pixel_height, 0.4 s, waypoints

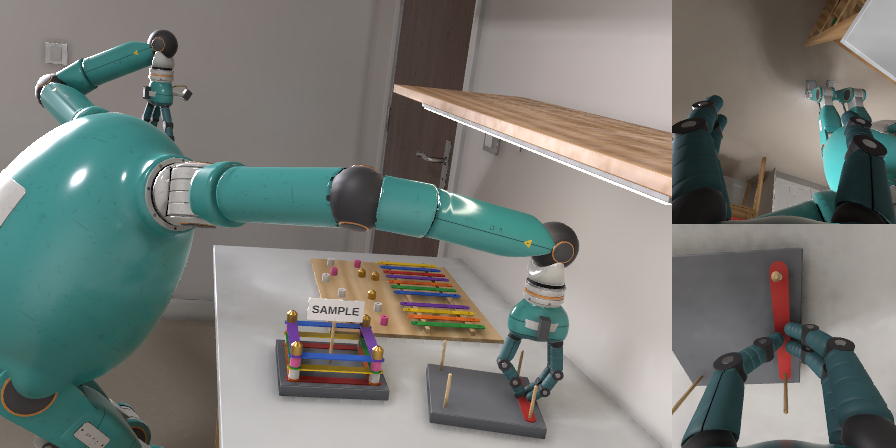R 353 499 1035, 0 100 0, 100 0 -9, 0, tips 0 -9 145, 12 9 147, -12 9 147. L -416 301 1817, 0 100 -1, 57 -1 -82, 126, tips 0 75 145, 12 -74 147, -12 -74 147. Base. Camera 537, 3 25 97, 99 -11 0

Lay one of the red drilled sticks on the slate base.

R525387038500500500509t500495500i500503500m500503500 L157139236
